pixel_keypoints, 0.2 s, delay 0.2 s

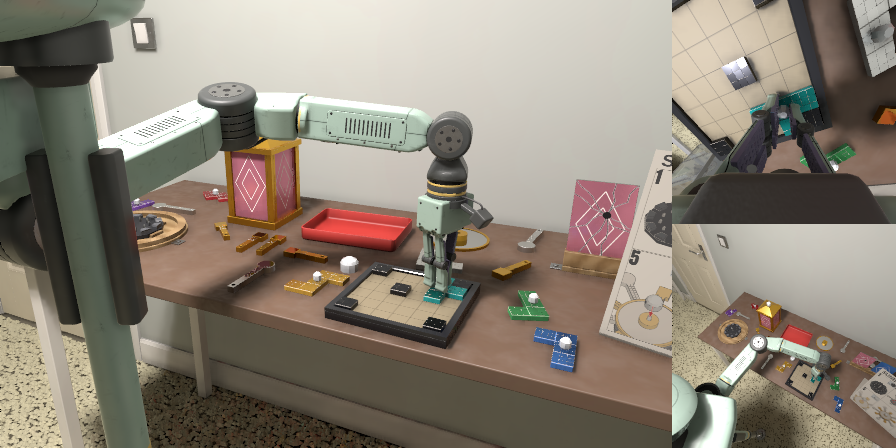R 180 91 943, 0 94 34, 76 -22 60, 13. Base. Camera 451, -1 -94 -34

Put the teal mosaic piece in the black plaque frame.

R607479499594583495612573504
